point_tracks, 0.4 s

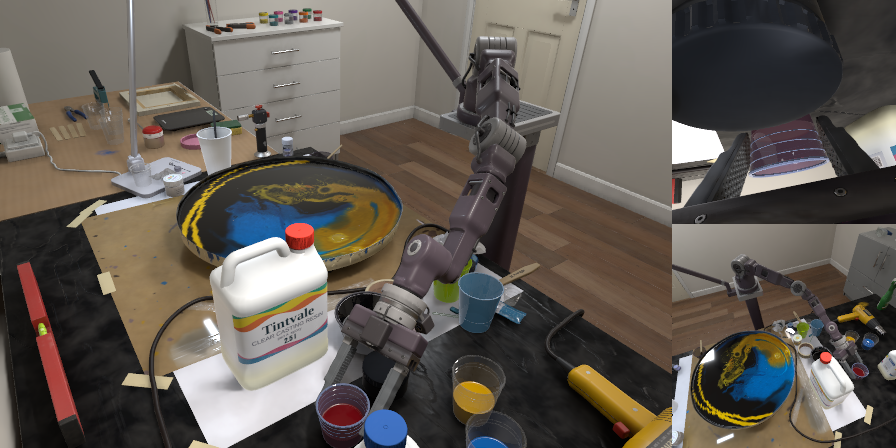R 13 266 703, -48 85 -21, 79 31 -52, 67. Camera 621, 0 -86 -51
0: (383.5, 335.6, 0.728)
1: (320.4, 397.5, 0.726)
2: (370.1, 429.2, 0.680)

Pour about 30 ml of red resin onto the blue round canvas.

0: (383.6, 328.7, 0.721)
1: (320.7, 391.7, 0.718)
2: (369.2, 422.2, 0.674)
